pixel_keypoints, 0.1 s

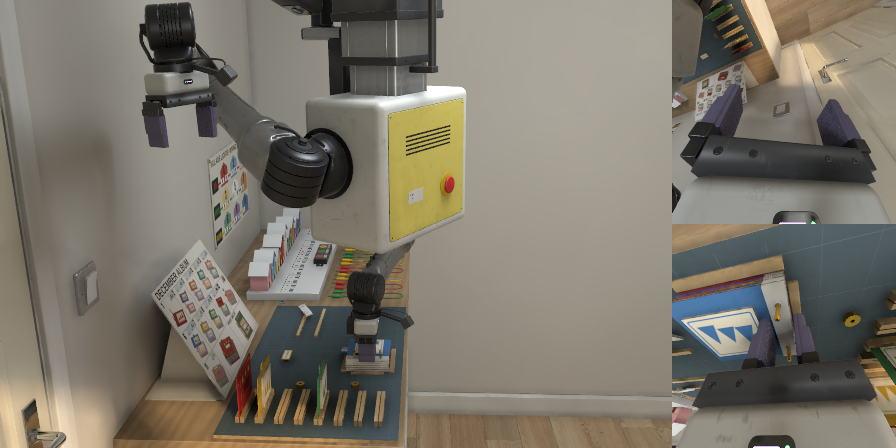R 77 317 1813, 3 96 27, -12 27 -96, 25. L -252 -148 1227, 7 96 27, -62 25 -74, 94. Base. Camera 855, -3 -96 -27

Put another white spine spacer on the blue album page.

R529622499531683502529698497 L339255500 B500500500
